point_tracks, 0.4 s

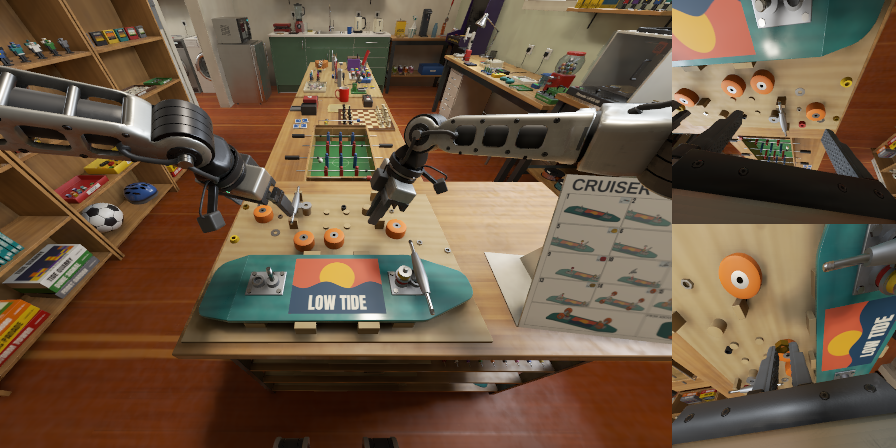R 87 -19 529, -34 67 66, 3 71 -70, 16. L -152 -41 465, 14 31 94, -95 -22 22, 110. Base. Head 0 45. Camera 469, 0 -71 -71
0: (398.9, 173.6, 0.449)
1: (370.8, 209.7, 0.541)
2: (373.0, 220.2, 0.516)
10: (227.3, 173.2, 0.352)
11: (235.1, 197.0, 0.479)
12: (290.2, 209.7, 0.450)
base: (0.000, 0.000, 0.000)
head: (-0.002, 0.786)

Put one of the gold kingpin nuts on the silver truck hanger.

0: (435.8, 193.4, 0.366)
1: (397.2, 242.3, 0.438)
2: (403.6, 249.6, 0.426)
10: (227.5, 173.3, 0.352)
11: (235.2, 197.1, 0.479)
12: (290.3, 209.8, 0.451)
head: (-0.004, 0.784)
